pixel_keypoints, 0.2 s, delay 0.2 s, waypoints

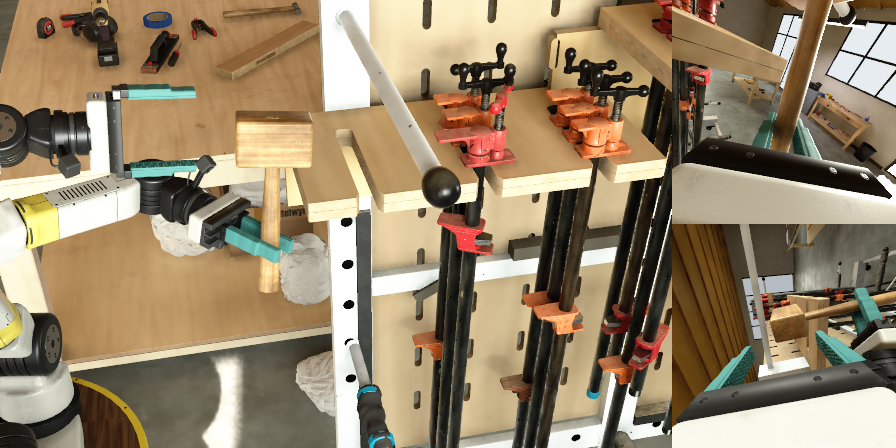R -222 -141 1323, 96 -6 27, -6 89 45, 105. L -92 40 1426, 85 40 -34, -49 37 -79, 28. Camera 2256, -2 -81 -58

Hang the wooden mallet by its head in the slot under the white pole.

R262363498344300498345417498 L396519488450571490462558485
